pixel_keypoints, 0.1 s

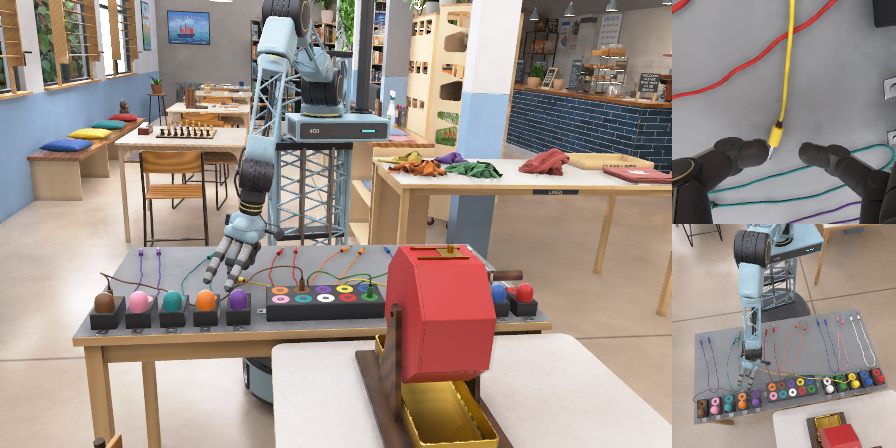R -264 129 1449, -21 92 33, -30 26 -92, 29, tips 0 -27 158, 30 125 157, 0 25 160, -30 124 157. Base. Camera 614, 4 -95 -31

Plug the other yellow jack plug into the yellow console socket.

R411510500408566498401573504t500501499i500500500m500500500r500500500 B500500500
